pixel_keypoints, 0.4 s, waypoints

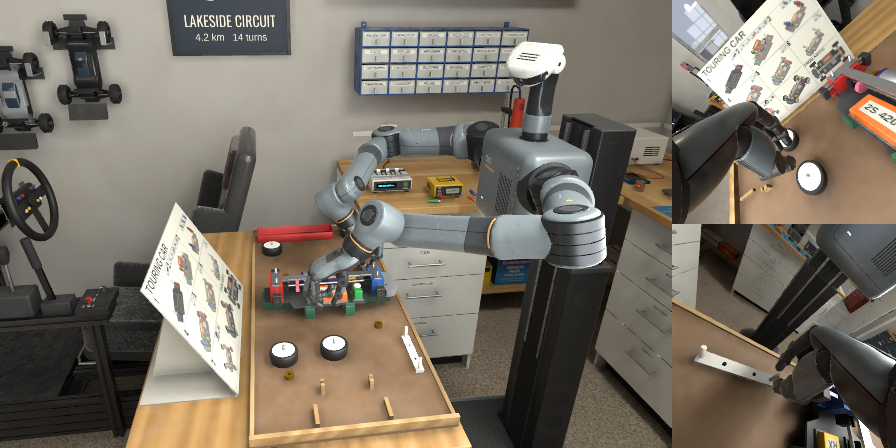R 91 105 1425, -1 91 41, 100 2 -2, 3, tips 17 33 123, 25 60 125, 6 44 75, -13 40 67. L -19 165 1085, 0 91 41, 100 -2 6, 16, tips 17 -31 124, 25 -63 125, 6 -63 124, -13 -40 67. Base. Camera 737, 1 -91 -41

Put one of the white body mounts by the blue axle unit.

R530485516523541516534541516t500500500i500499500m500500500r500500500 L490540501501613500481613503t500500500i500500500m500500500r500500500 B500500500
